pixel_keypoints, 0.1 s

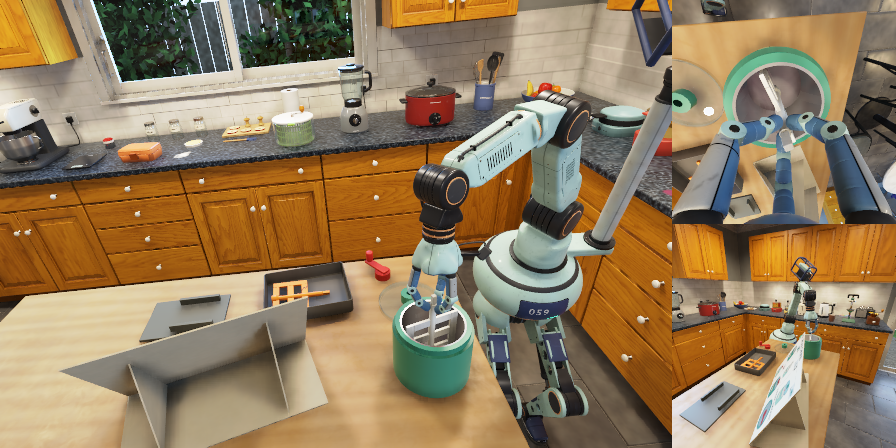R 201 165 786, 6 92 38, -54 35 -77, 8, tips 0 -10 145, 10 6 145, -14 7 145. Base. Camera 742, -9 -86 -51

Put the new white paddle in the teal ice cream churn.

R600543503599618499596625508t498511495i493499497m516489489 B500500500
